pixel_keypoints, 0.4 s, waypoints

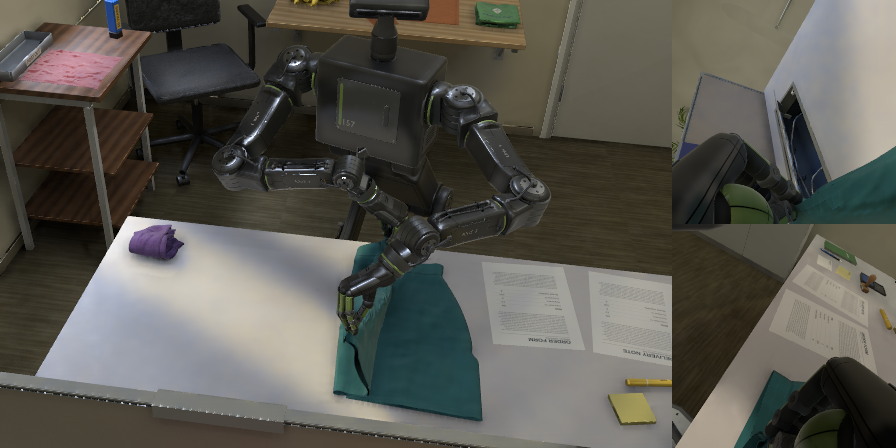R 133 17 1957, -1 67 74, 98 13 -11, 0, tips 13 39 125, 21 48 125, 3 51 126, -13 47 122, -28 49 109. L 36 203 1577, -10 98 19, 99 9 7, 0, tips 14 -47 123, 23 -56 127, 4 -45 123, -13 -47 122, -28 -49 109. Base. Camera 2027, 4 -80 -60

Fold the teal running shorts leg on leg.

R560465504551515503562517503t511550467i496473484m502484491r500501500l500500500 L536583508535669508525668508t509457468i495535482m502510494r500500500l500500500 B500500500
